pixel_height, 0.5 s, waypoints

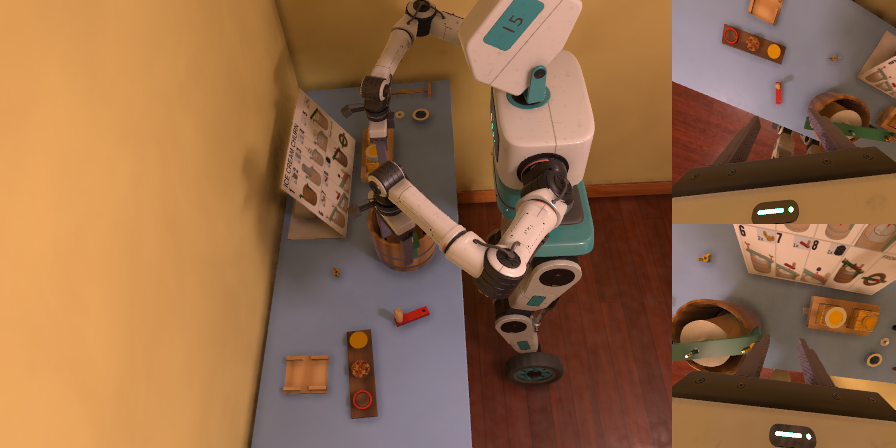R -81 1359 1251, -1 100 0, 8 0 100, 52. L -56 1254 848, 0 100 0, -48 0 88, 90. Base. Camera 1590, -13 79 59, 99 16 0

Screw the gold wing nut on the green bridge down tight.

R398156231501500499499 L396245336500500500500 B500500500
